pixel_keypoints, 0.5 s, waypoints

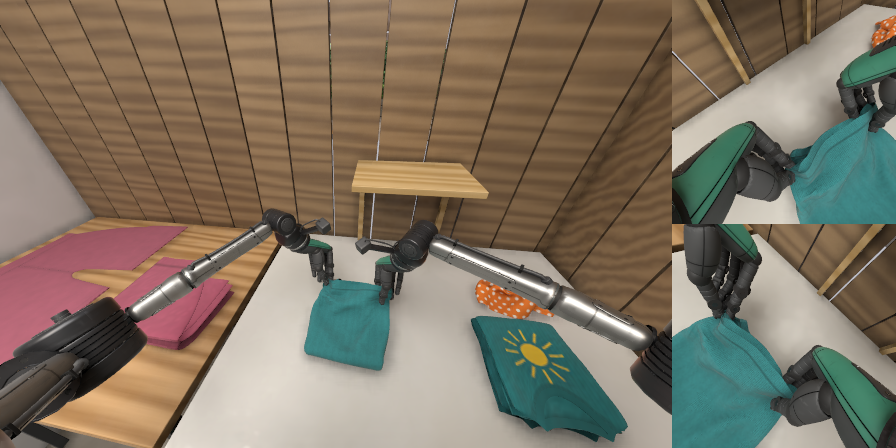R 117 185 578, -9 96 27, -8 -28 96, 2, tips 16 34 125, 21 52 126, 2 50 126, -12 47 122, -27 49 109. L -23 151 615, 22 96 19, -46 27 -85, 0, tips 15 -39 124, 22 -51 126, 5 -47 123, -13 -47 122, -28 -49 109. Base. Camera 1341, -2 -84 -54

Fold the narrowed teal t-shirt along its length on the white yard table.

R552538473545605484544601472t505542477i498476488m503488492r500501500l500500500 L480514471488580477492575477t505463479i497525488m500505497r500499500l500499500
